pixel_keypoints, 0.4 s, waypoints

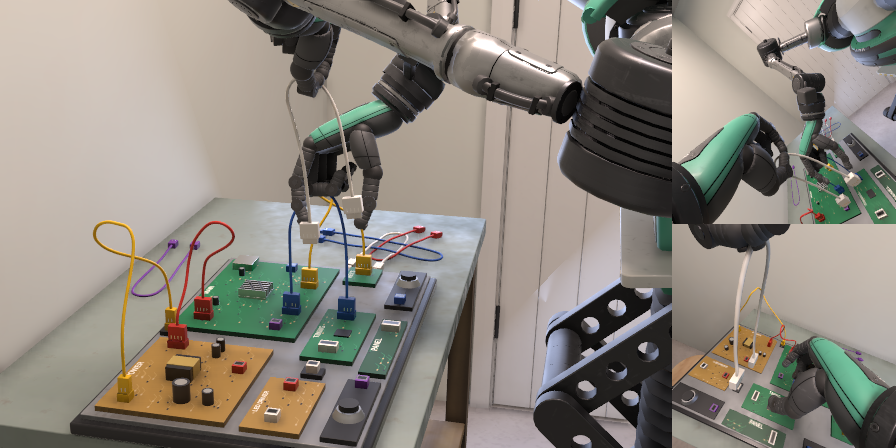R -4 -10 1088, -8 100 -5, -97 -7 21, 32, tips 15 14 124, 15 79 125, 6 44 74, -10 40 66, -22 39 60. L -20 -141 990, -4 67 74, -27 71 -65, 0, tips 17 -40 107, 19 -52 109, 7 -45 63, -10 -43 56, -22 -42 51. Base. Camera 514, 0 -95 -32

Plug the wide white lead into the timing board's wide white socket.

R507334497519496497478491496t500500500i500500500m500500500r500500500l501499500 L501176501495334501500316501t501492495i502508495m500500500r500500500l501501501 B500501500
